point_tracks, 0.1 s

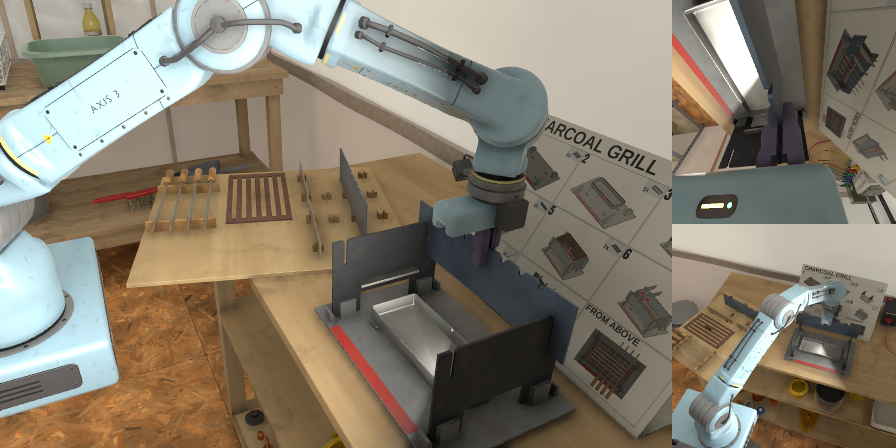R 195 41 701, -1 88 47, 90 -20 39, 3. Base. Camera 510, 1 -88 -47
0: (497.5, 169.6, 0.645)
1: (477.0, 256.5, 0.697)
2: (490.8, 252.7, 0.705)
base: (0.000, 0.000, 0.000)

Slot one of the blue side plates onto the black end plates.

0: (494.8, 182.6, 0.652)
1: (475.4, 267.3, 0.705)
2: (487.3, 263.8, 0.713)
